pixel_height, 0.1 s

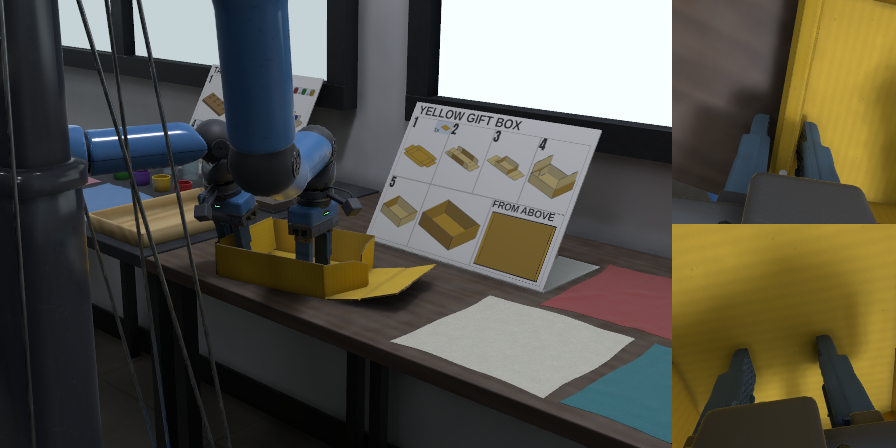R -36 539 1506, 0 100 0, 49 0 87, 50. L -178 521 1551, 13 96 23, 87 0 -50, 25. Base. Camera 553, 0 29 96, 100 -1 0

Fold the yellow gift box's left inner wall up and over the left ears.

R313272007500500500501 L233251033508500497496 B500500500
